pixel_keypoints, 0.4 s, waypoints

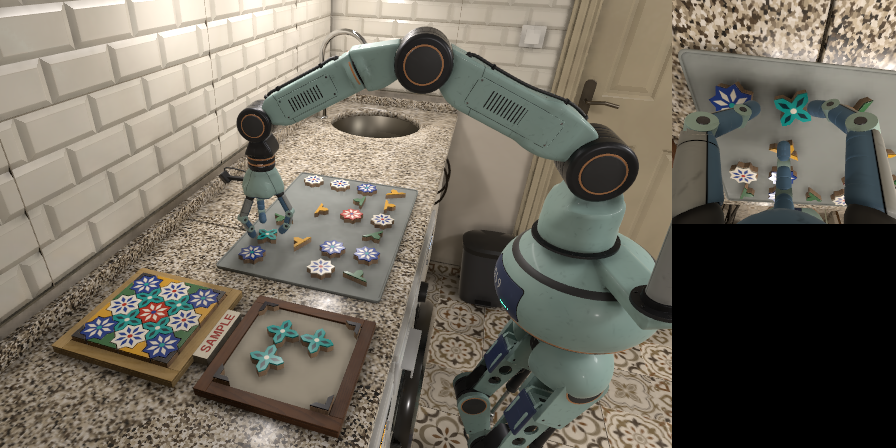R -164 4 1056, -2 86 50, 67 -36 65, 61, tips 0 -39 146, 34 19 146, -33 19 146. Base. Camera 596, 3 -86 -51

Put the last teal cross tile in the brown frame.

R426432511415511510443491512t500501500i500500500m500500500 B500500500
